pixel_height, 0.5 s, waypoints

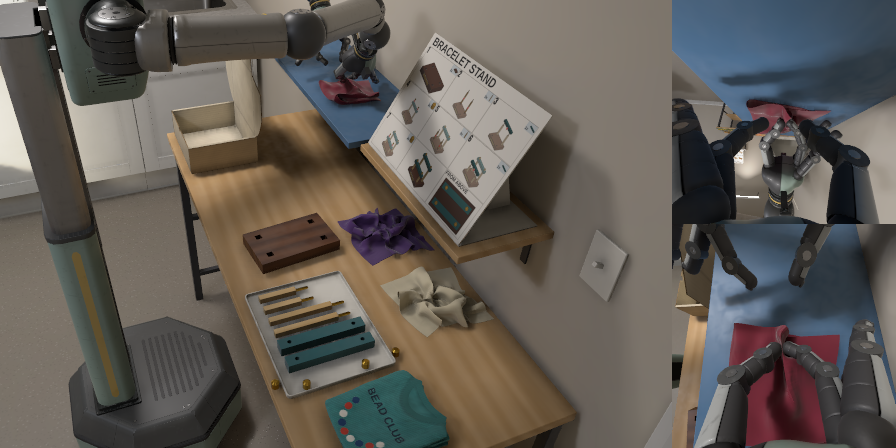R 59 750 1635, -24 78 58, 91 -2 41, 0, tips 0 -11 146, 23 84 143, 0 6 149, -23 84 143. L 17 726 1712, 26 74 -62, 92 0 39, 35, tips 0 27 145, 23 -100 131, 0 -25 147, -23 -100 131. Base. Camera 1113, 2 61 79, 100 -3 0

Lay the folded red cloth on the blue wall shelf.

R346072377500500500500t500512495i500504497m500481491r500505497 L332058387500500500501t500500500i500497498m500499500r500498498 B500500500
